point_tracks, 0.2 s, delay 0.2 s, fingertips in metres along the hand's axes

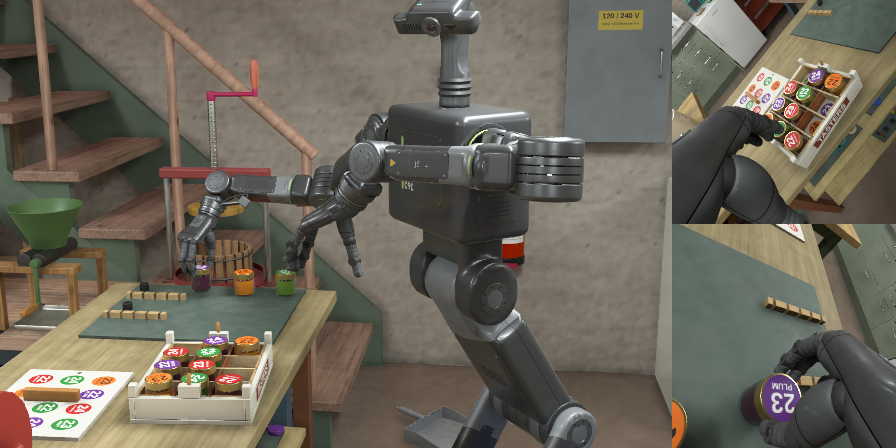R -349 114 2389, 2 97 23, -61 20 -77, 44, tips 15 16 124, 24 75 125, 6 75 125, -10 40 61, -21 39 55. L -14 75 1626, 2 97 23, 87 10 -48, 96, tips 15 12 123, 21 -106 124, 4 -106 125, -13 -107 122, -28 -104 102. Base. Camera 740, -2 -97 -23
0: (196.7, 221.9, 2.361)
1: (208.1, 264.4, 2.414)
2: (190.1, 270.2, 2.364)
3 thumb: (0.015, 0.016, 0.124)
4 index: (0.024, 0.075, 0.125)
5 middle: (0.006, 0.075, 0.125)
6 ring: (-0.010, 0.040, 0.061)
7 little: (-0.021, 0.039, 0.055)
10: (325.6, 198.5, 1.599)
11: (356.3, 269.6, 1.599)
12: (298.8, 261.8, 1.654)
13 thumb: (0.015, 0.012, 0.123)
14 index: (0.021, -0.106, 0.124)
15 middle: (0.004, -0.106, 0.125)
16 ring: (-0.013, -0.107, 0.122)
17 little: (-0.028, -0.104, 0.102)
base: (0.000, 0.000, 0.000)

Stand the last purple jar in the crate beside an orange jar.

0: (198.3, 197.1, 2.294)
1: (206.7, 241.8, 2.343)
2: (194.6, 246.4, 2.301)
3 thumb: (0.016, 0.043, 0.118)
4 index: (0.022, 0.062, 0.123)
5 middle: (0.005, 0.062, 0.121)
6 ring: (-0.010, 0.041, 0.058)
7 little: (-0.021, 0.040, 0.052)
10: (325.7, 198.5, 1.599)
11: (356.4, 269.6, 1.598)
12: (298.9, 261.8, 1.654)
